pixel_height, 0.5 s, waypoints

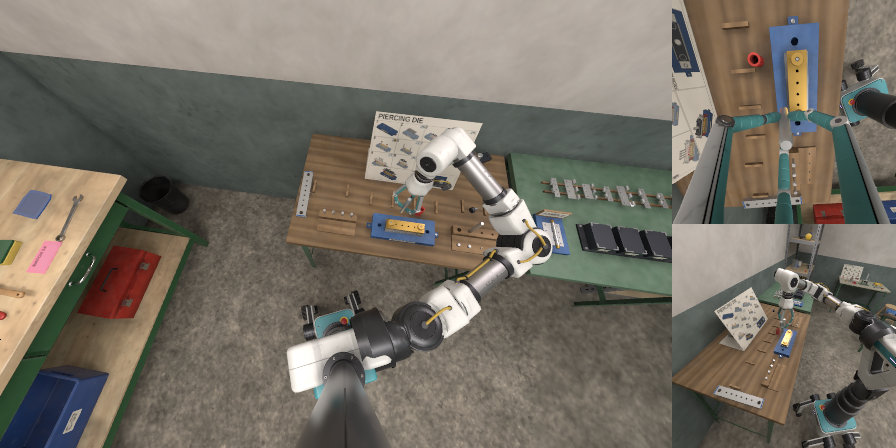R 262 773 385, 0 100 0, -68 0 -73, 11, tips 0 -11 199, 11 6 199, -11 6 199. Base. Camera 938, 0 93 37, 100 0 0

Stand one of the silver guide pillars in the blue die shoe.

R385213135500499501489t500508497i488493495m510494496 B500500500
